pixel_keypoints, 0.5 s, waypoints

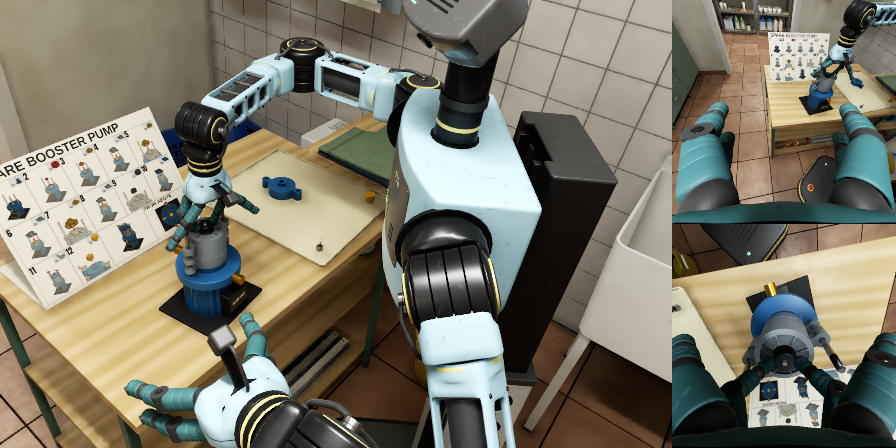R -242 6 1045, -8 78 62, -73 38 -57, 112, tips 18 -92 116, 19 93 115, -19 19 131, -19 -17 130. L -142 152 576, -59 -14 79, 76 -42 50, 112, tips 19 66 131, 19 -66 131, -19 -66 131, -19 66 131. Base. Camera 1670, 8 -78 -62

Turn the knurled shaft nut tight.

R362427495401508462333501529t500500500i500500500m500485494r500515495 L420783500418664500309767500 B500500500
